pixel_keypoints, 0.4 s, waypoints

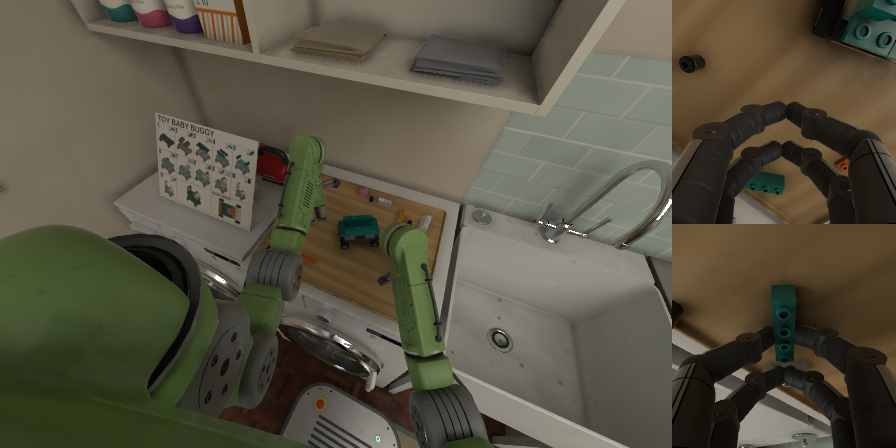R 220 147 720, 32 43 85, -52 -66 53, 9, tips 18 -12 146, 18 13 147, -18 5 144, -18 -5 145. L -72 -20 809, -1 63 77, 38 72 -58, 0, tips 18 8 146, 18 -5 146, -18 -8 146, -18 5 146. Base. Camera 682, 1 -63 -77

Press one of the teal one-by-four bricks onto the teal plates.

R572549482577572488572564482t500529483i500459472m500465473r500536473 L476449496478492498477485498t500497499i500503498m500504498r500496498 B500500500
